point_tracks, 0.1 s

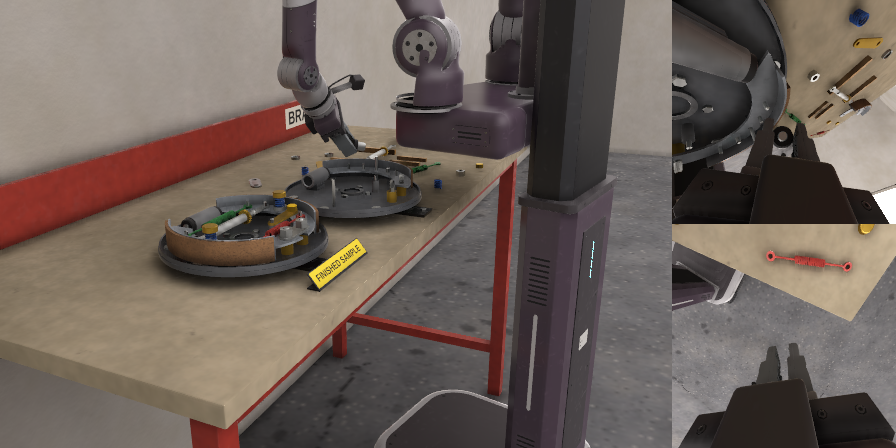R 541 -349 1786, 2 94 33, -12 -33 94, 14. L 26 -173 1474, 44 53 73, -12 -77 63, 26. Base. Camera 1269, -2 -95 -32
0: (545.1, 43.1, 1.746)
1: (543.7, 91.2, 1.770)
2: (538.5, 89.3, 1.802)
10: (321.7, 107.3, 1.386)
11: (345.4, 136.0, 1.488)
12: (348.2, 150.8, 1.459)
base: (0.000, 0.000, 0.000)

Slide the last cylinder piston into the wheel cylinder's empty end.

0: (545.0, 43.1, 1.746)
1: (543.7, 91.2, 1.770)
2: (538.5, 89.3, 1.802)
10: (309.4, 111.8, 1.351)
11: (332.8, 145.2, 1.447)
12: (336.3, 150.7, 1.434)
